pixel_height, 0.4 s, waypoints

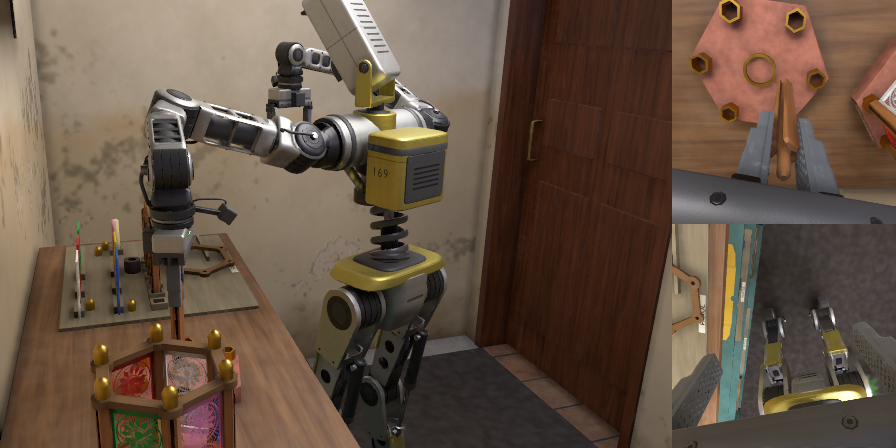R -117 302 1768, 0 100 0, 72 0 69, 110. L -244 434 973, 0 100 1, 9 1 -100, 18. Base. Camera 633, 1 30 95, 100 -3 0

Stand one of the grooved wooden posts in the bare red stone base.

R288132331 L180313188500489499482 B500500500
